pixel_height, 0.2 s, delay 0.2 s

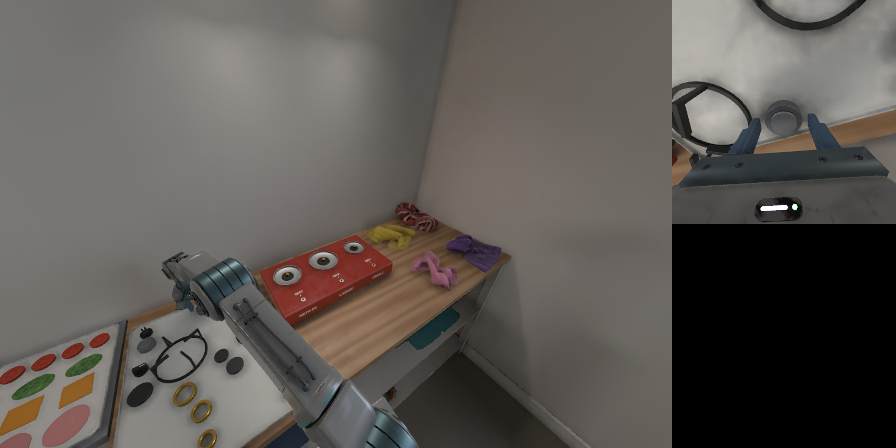R -491 681 558, -6 98 16, -95 0 -32, 67. Base. Camera 711, 0 51 86, 100 0 0

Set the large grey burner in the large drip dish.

R203305023500500500500 B500500500
